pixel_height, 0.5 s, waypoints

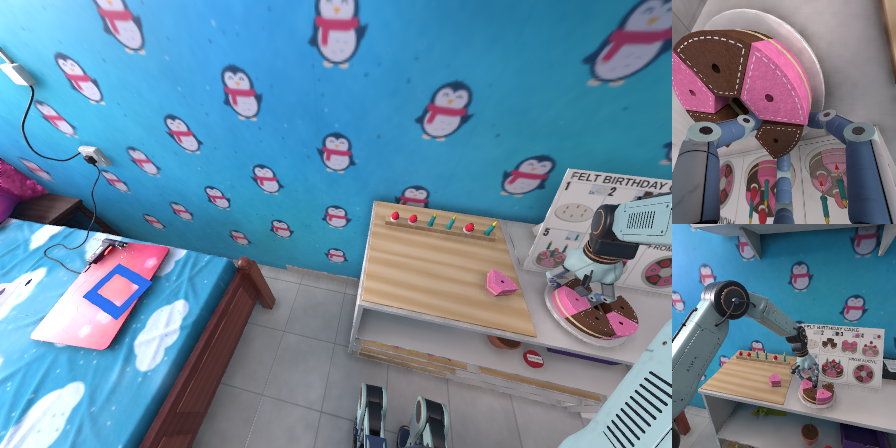R 641 566 261, 34 94 -6, -23 15 96, 54, tips 0 -35 146, 30 17 146, -30 17 146. Base. Camera 615, 0 77 64, 100 0 0

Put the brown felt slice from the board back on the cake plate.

R574284048500500500519t500488500i510506500m490506500 B500500500
